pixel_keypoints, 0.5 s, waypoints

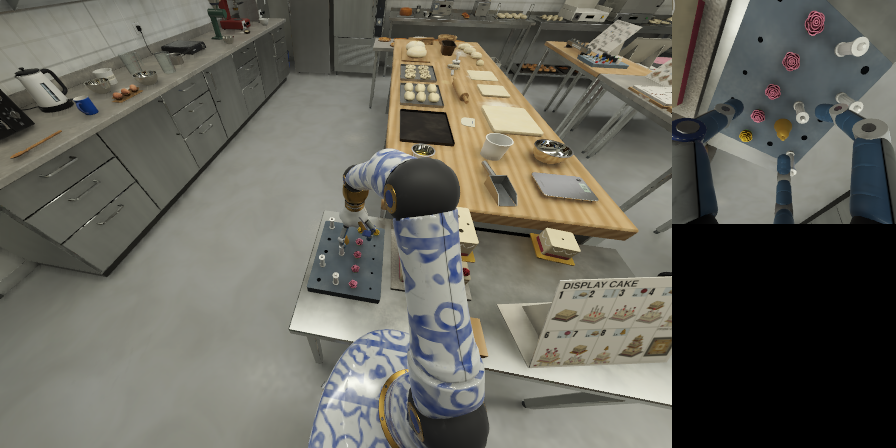R 56 42 815, 0 66 75, -99 -10 9, 87, tips 0 -59 147, 41 24 147, -42 24 147. Base. Camera 800, 0 -65 -76

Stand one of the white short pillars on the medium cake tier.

R506490530515524530496522525t500520500i486492500m518490500 B500500500
